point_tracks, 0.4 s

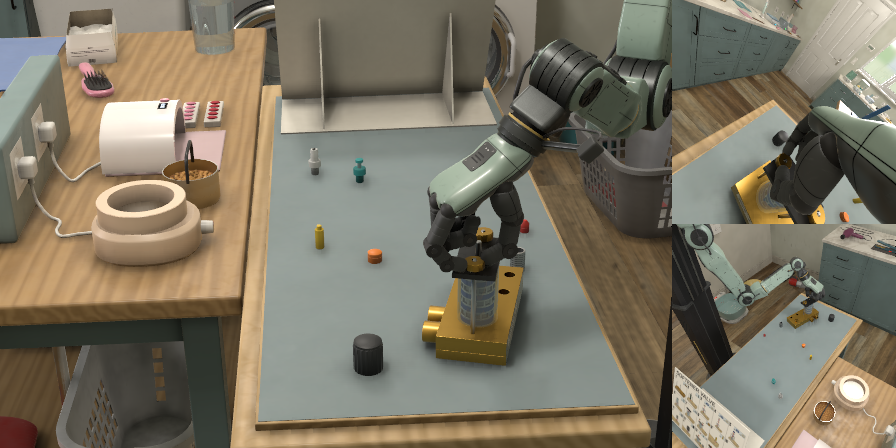R 168 55 1391, 3 90 43, -97 14 -21, 9, tips 21 35 129, 24 73 131, 8 52 84, -13 48 75. Base. Camera 808, -3 -90 -44
0: (472.1, 178.4, 1.339)
1: (481.1, 265.4, 1.394)
2: (459.4, 268.8, 1.388)
3: (0.021, 0.035, 0.129)
4: (0.024, 0.073, 0.131)
5: (0.008, 0.052, 0.084)
6: (-0.013, 0.048, 0.075)
base: (0.000, 0.000, 0.000)

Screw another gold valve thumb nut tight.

0: (471.7, 179.2, 1.337)
1: (477.5, 266.5, 1.392)
2: (462.1, 268.7, 1.389)
3: (0.024, 0.053, 0.121)
4: (0.028, 0.054, 0.120)
5: (0.008, 0.052, 0.078)
6: (-0.013, 0.049, 0.070)
